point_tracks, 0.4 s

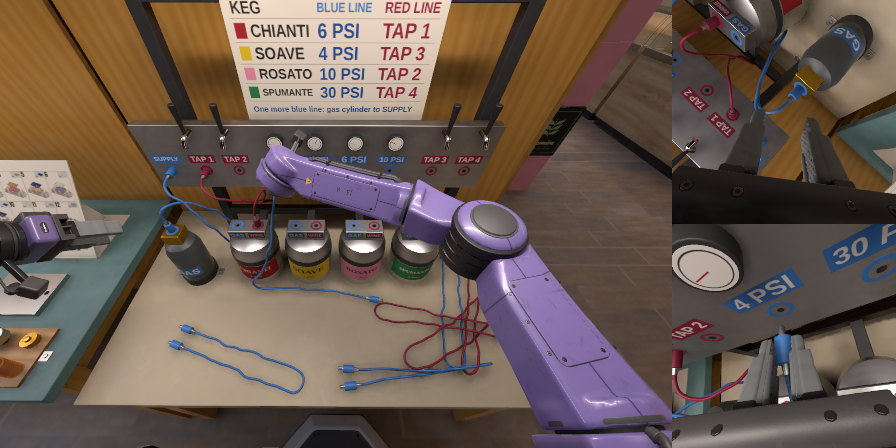R -149 -115 663, -26 -9 96, 93 25 28, 17. L -469 19 526, 33 -8 94, -83 45 33, 38. Base. Head 1 48. Camera 738, 0 -67 -74
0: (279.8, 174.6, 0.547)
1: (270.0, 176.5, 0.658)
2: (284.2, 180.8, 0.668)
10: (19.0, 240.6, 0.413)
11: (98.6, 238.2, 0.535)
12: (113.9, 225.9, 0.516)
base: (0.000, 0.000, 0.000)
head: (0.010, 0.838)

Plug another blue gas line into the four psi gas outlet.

0: (280.5, 174.6, 0.549)
1: (274.1, 177.4, 0.662)
2: (281.7, 179.7, 0.667)
10: (18.8, 240.7, 0.413)
11: (98.6, 238.2, 0.535)
12: (113.8, 225.9, 0.516)
